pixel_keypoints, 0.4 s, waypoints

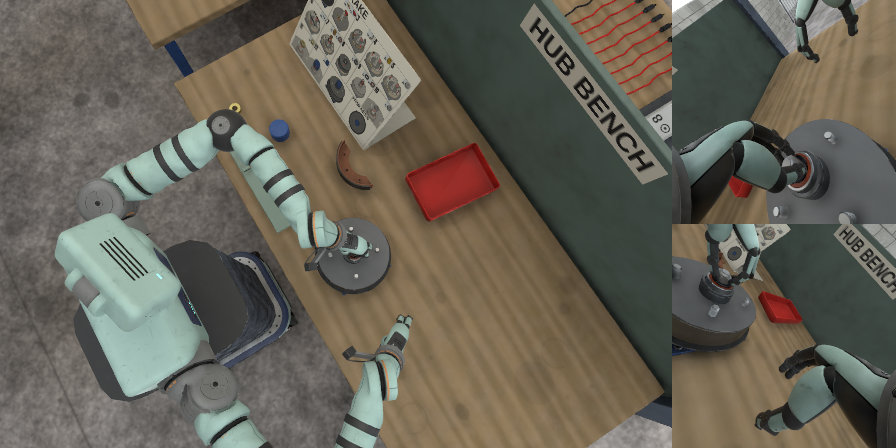R 138 263 1053, 0 19 98, 63 -76 15, 57, tips 13 4 104, 20 73 105, 6 74 106. L 46 68 1100, 0 19 98, -99 -10 2, 15, tips 23 -28 103, 21 -55 105, 3 -55 105. Base. Camera 1235, 0 -19 -98

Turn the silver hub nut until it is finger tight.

R562665500546679500565641500t500499500i500500500m500501500 L519528500506536500527540499t495513501i500491500m500490500
